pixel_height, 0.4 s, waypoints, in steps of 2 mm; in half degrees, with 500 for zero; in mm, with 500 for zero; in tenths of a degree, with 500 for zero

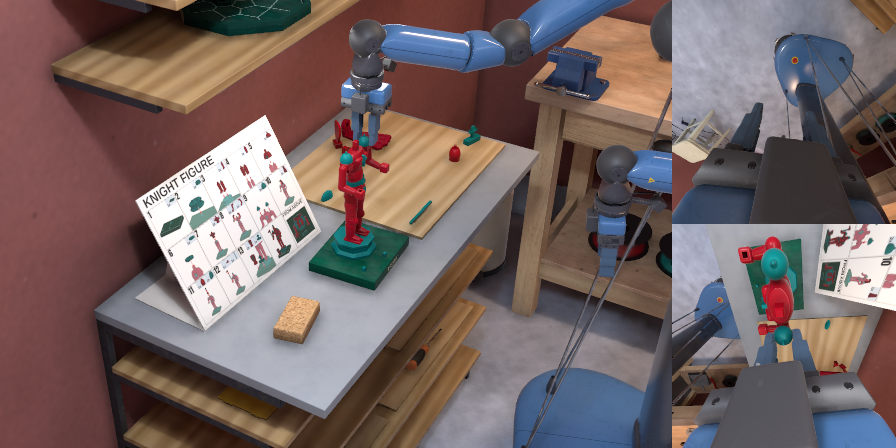R 68 1025 1809, 0 100 0, -92 0 39, 25. L 548 1173 1570, 7 100 -1, 19 0 98, 58. Base. Camera 2170, 0 57 82, 100 -1 0

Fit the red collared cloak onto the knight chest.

R365135573499500500513 L605259499500501500500 B500500500
